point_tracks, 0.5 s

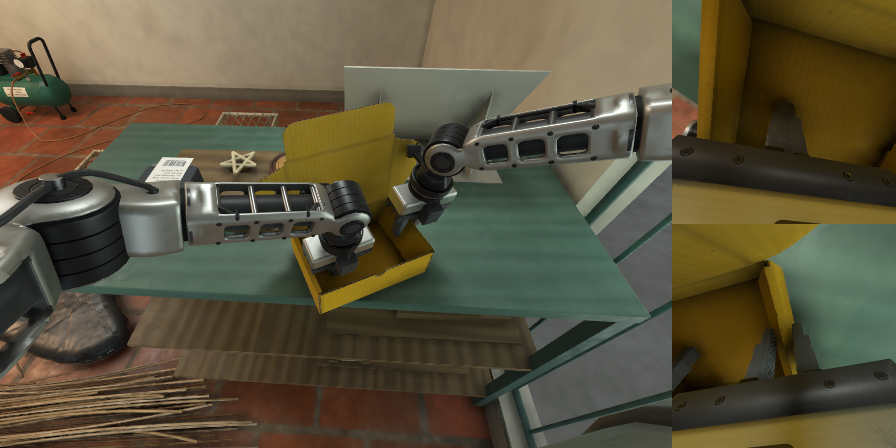R 139 8 607, -13 56 82, 92 -24 32, 21. L -4 88 580, -8 52 85, 91 -31 27, 0. Base. Head -12 49. Camera 1329, 0 -66 -75
0: (424.7, 188.5, 0.509)
1: (394.0, 229.3, 0.600)
2: (410.6, 224.6, 0.613)
10: (338.3, 238.3, 0.478)
11: (337.7, 265.8, 0.583)
12: (328.4, 269.3, 0.577)
base: (0.000, 0.000, 0.000)
head: (-0.208, 0.849)

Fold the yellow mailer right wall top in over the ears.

0: (435.3, 221.6, 0.501)
1: (396.1, 232.8, 0.612)
2: (411.0, 227.6, 0.621)
10: (338.3, 240.4, 0.483)
11: (338.0, 267.6, 0.588)
12: (328.7, 271.1, 0.582)
